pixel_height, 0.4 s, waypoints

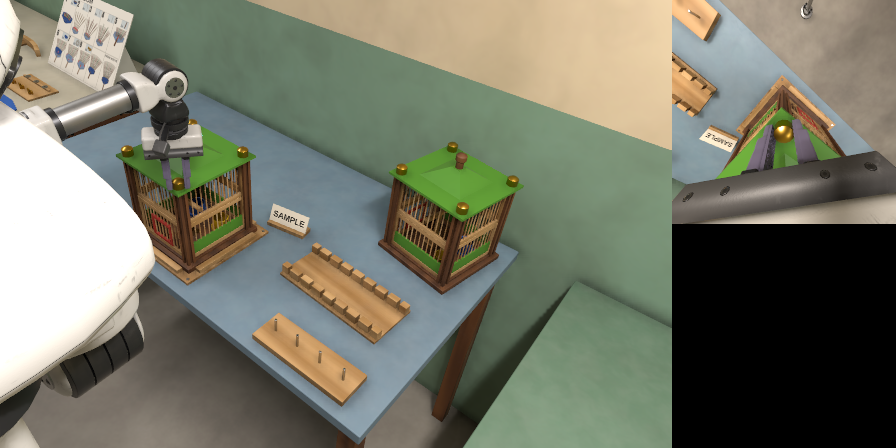R -284 642 909, -1 100 1, -96 -1 -26, 25. Base. Camera 889, 4 63 78, 100 -7 0

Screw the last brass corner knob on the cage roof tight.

R177182246500500501515 B500500500
